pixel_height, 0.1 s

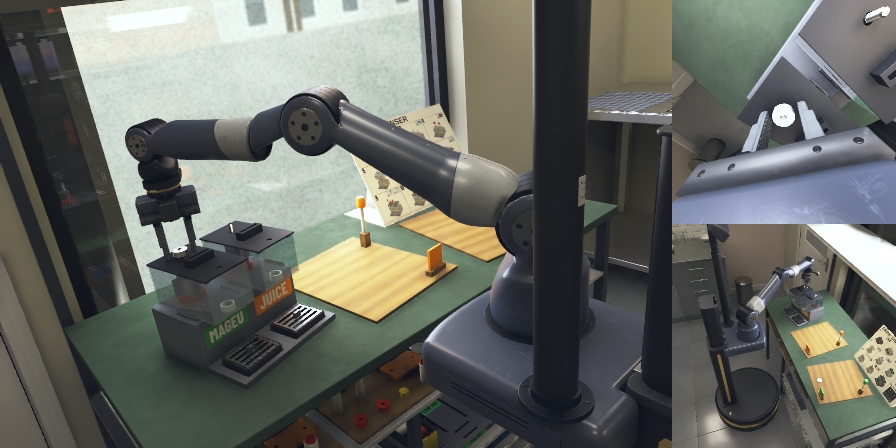R -366 402 983, 0 100 0, 95 0 32, 41. Base. Camera 620, -5 37 93, 99 13 0

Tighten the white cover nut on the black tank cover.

R179249217500449500500 B500500500
